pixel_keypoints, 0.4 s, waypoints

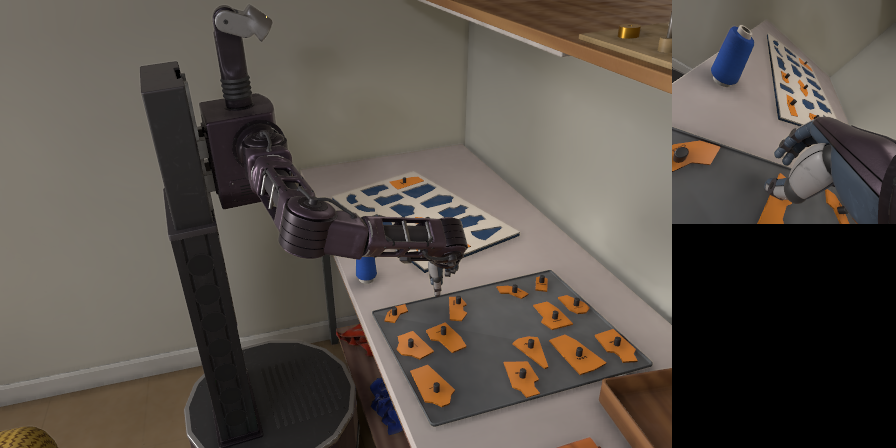R 214 130 1217, 8 87 49, 10 -50 86, 24, tips 13 21 105, 20 57 105, 5 57 105, -8 34 55, -19 34 49. Base. Camera 782, -8 -87 -49

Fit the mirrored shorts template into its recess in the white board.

R607563428604647434608630429t500499500i500500500m500500500r500500500l500500500
